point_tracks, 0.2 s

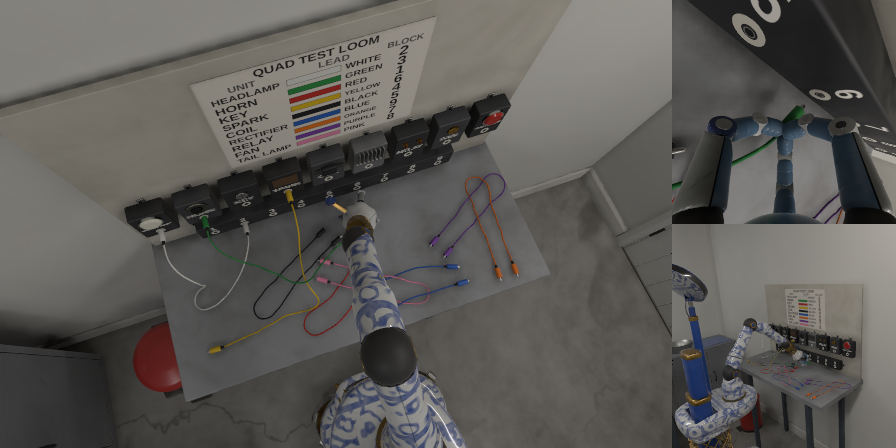R 67 -50 1270, 7 -36 93, 90 -38 -21, 0, tips 0 -9 132, 5 3 129, -8 6 133. Base. Camera 1225, 0 -32 -95
0: (358.2, 220.5, 1.159)
1: (355.8, 206.6, 1.272)
2: (362.4, 203.7, 1.268)
3: (0.000, -0.009, 0.132)
4: (0.005, 0.003, 0.129)
5: (-0.008, 0.006, 0.133)
base: (0.000, 0.000, 0.000)

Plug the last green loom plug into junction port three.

0: (358.6, 218.8, 1.146)
1: (356.1, 204.9, 1.260)
2: (362.7, 202.1, 1.256)
3: (0.000, 0.002, 0.124)
4: (-0.005, -0.003, 0.121)
5: (0.006, -0.004, 0.120)
